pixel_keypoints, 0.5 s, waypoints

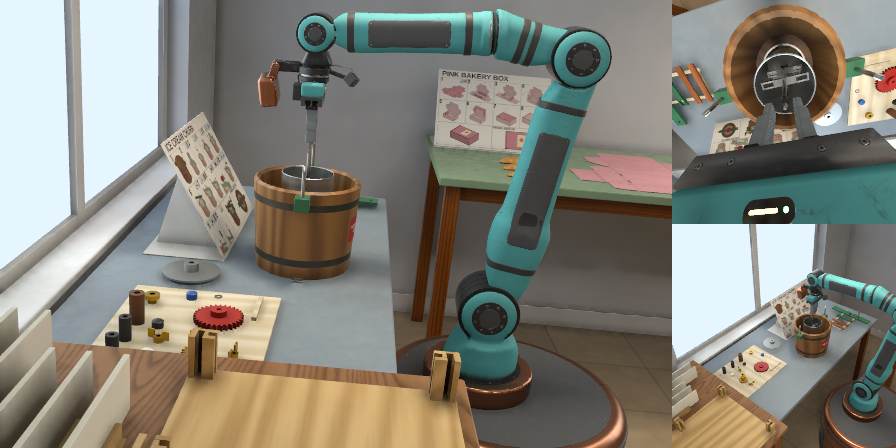R -56 -198 1681, -7 95 32, -4 31 -95, 26. Base. Camera 645, 8 -95 -31

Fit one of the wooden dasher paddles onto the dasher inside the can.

R490279554 B500500500
